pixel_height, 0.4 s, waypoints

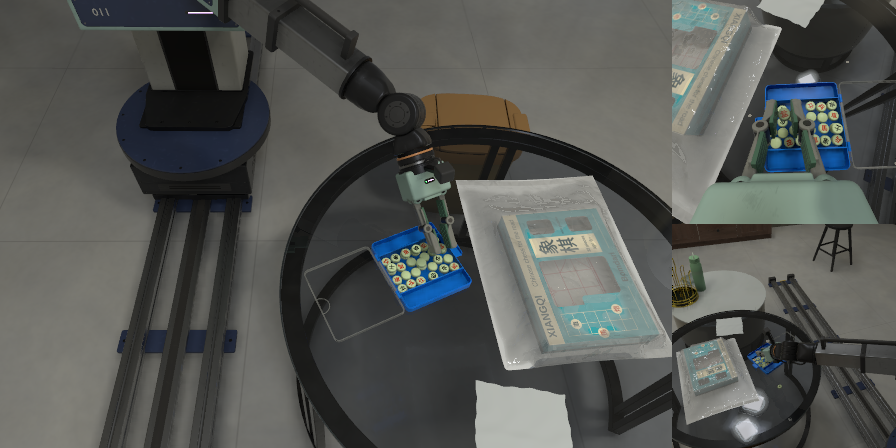R 184 722 475, 31 63 -71, -91 0 -40, 17. Camera 788, 0 82 58, 100 0 0

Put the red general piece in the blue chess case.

R444258034500500500496
